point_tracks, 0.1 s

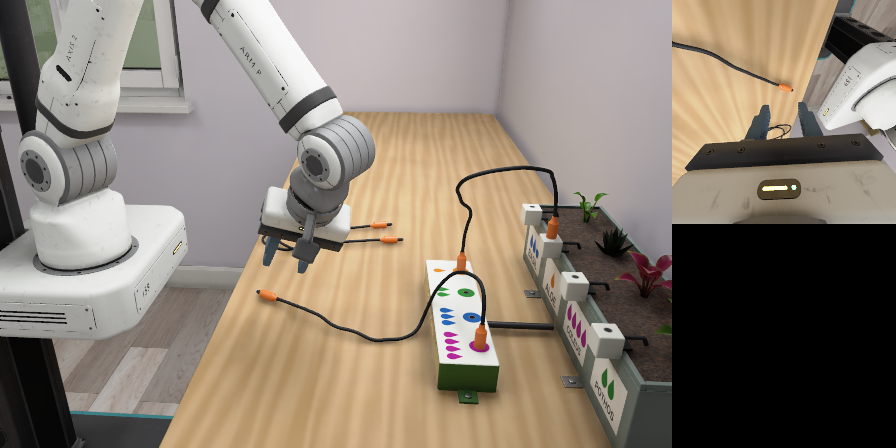R -71 51 813, -32 59 74, -95 -23 -23, 40. Base. Camera 464, 0 -91 -41
0: (309.2, 207.4, 0.724)
1: (305.2, 263.3, 0.819)
2: (264.5, 254.4, 0.806)
base: (0.000, 0.000, 0.000)

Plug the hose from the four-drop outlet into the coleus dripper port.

0: (301.8, 201.8, 0.742)
1: (299.2, 259.7, 0.835)
2: (259.2, 258.6, 0.813)
